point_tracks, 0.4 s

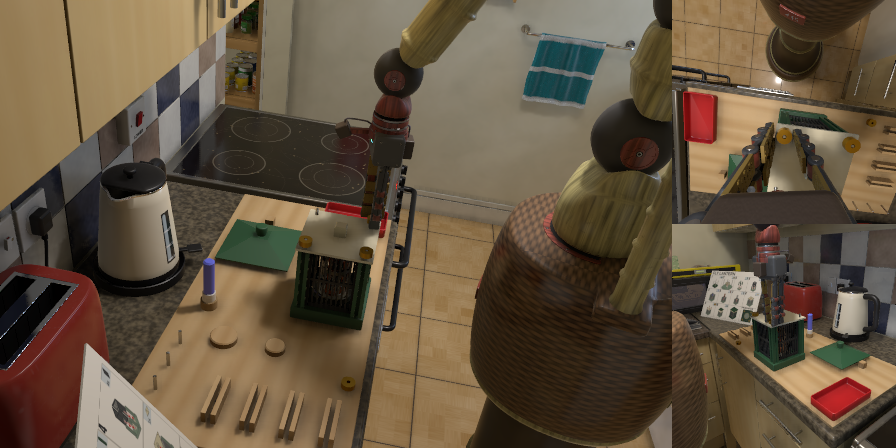R 73 -20 1214, -11 84 54, 3 54 -84, 30. Camera 1738, 11 -84 -54
0: (383.1, 156.3, 1.150)
1: (372.3, 205.7, 1.235)
2: (374.3, 219.6, 1.193)

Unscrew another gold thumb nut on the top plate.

0: (382.9, 156.2, 1.149)
1: (373.2, 208.0, 1.228)
2: (373.8, 216.9, 1.201)
